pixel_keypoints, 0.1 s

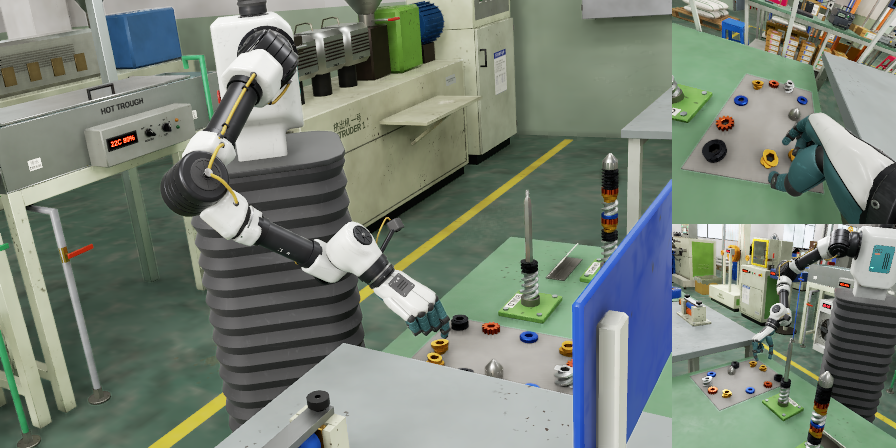R 181 198 1432, 36 77 52, 69 16 -71, 30, tips 15 16 124, 15 77 125, 6 44 74, -10 40 66, -21 39 59. Base. Camera 728, -11 -94 -33

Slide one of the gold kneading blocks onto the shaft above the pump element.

R571587499579650500602661497t500500500i500501500m500500500r500500500l500500500 B500500500
